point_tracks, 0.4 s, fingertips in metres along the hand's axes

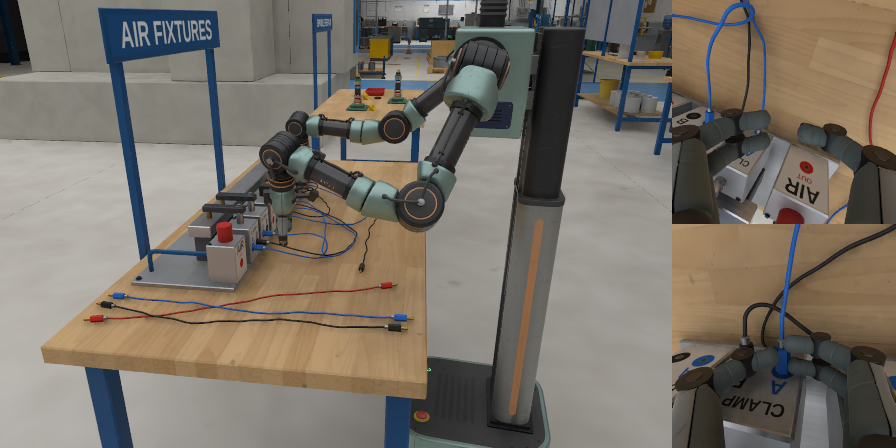R -109 -133 1843, 6 82 57, -14 58 -81, 5, tips 0 -13 129, 12 8 131, -12 10 130. L -126 28 1270, -3 78 62, 7 62 -78, 23, tips 0 21 130, 12 -20 131, -12 -20 130. Base. Camera 584, -1 -93 -37
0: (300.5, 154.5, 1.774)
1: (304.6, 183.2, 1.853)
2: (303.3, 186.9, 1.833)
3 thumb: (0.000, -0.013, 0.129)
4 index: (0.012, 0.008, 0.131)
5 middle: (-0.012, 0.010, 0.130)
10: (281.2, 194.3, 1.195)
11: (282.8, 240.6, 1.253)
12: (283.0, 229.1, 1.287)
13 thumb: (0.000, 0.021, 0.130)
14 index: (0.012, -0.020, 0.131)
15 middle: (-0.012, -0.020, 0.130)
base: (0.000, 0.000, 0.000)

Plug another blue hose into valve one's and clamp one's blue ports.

0: (295.4, 153.0, 1.776)
1: (298.9, 182.0, 1.853)
2: (297.8, 185.0, 1.837)
3 thumb: (0.000, 0.011, 0.109)
4 index: (0.012, -0.011, 0.116)
5 middle: (-0.012, -0.012, 0.115)
10: (280.0, 194.8, 1.197)
11: (281.9, 241.1, 1.254)
12: (282.0, 229.6, 1.288)
